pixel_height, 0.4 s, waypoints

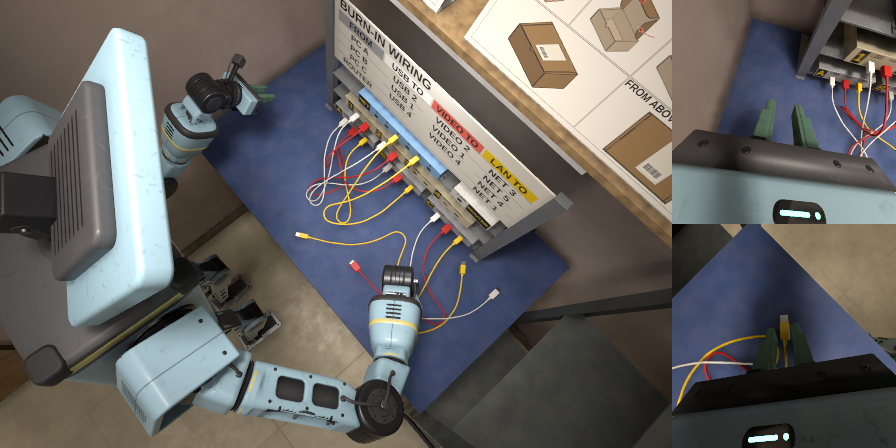R 169 1134 28, 9 83 -56, -98 -1 -17, 21. L -188 981 660, 54 70 47, 65 1 -76, 24. Base. Camera 1166, 0 96 28, 100 0 0

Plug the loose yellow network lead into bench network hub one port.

R396332023 B500500500
